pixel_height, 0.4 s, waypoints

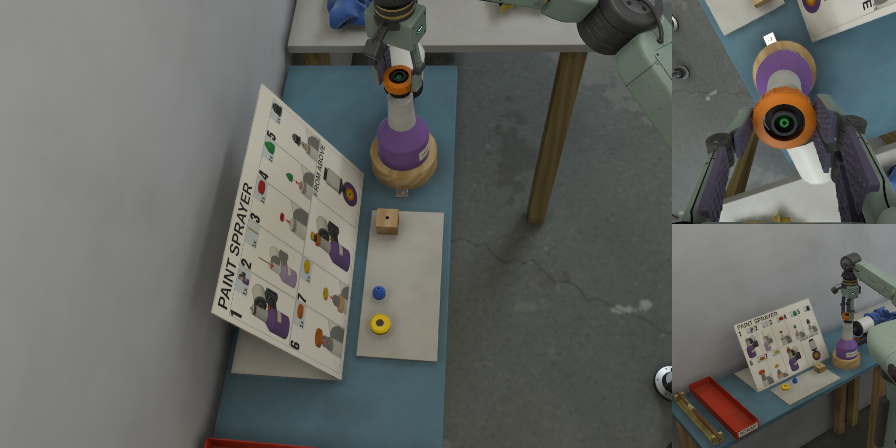R 0 886 830, 0 100 0, -86 0 52, 53. Base. Camera 1143, -11 85 52, 99 12 0

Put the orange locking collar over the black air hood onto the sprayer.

R398078247500500500491 B500500500
